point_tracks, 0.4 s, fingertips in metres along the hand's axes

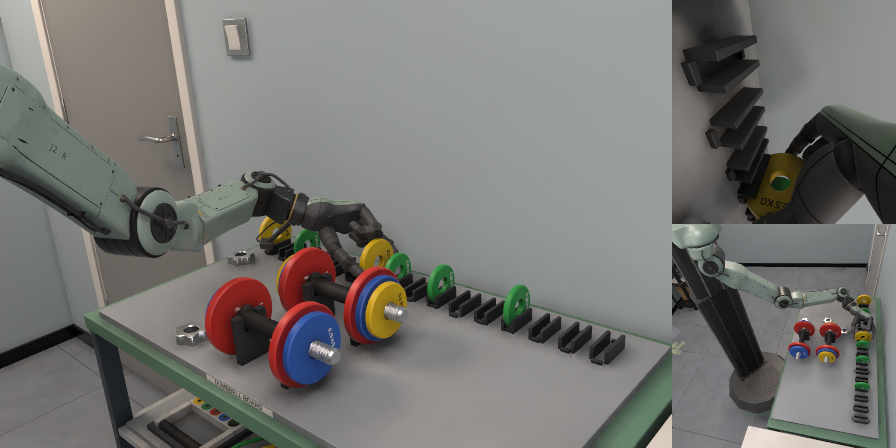R 75 68 1274, 65 68 -32, 69 -36 63, 54, tips 19 6 149, 18 105 150, 8 52 80, -13 49 72. Base. Camera 554, -8 -94 -33
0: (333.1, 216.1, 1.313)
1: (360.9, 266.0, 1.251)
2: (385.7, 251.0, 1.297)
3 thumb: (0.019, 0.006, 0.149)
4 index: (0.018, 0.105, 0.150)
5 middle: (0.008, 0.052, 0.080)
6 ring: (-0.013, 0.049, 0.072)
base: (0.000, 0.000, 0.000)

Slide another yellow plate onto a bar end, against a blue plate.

0: (333.1, 214.7, 1.312)
1: (363.4, 262.9, 1.255)
2: (383.3, 251.0, 1.291)
3 thumb: (0.022, 0.051, 0.142)
4 index: (0.024, 0.059, 0.142)
5 middle: (0.008, 0.053, 0.077)
6 ring: (-0.013, 0.050, 0.068)
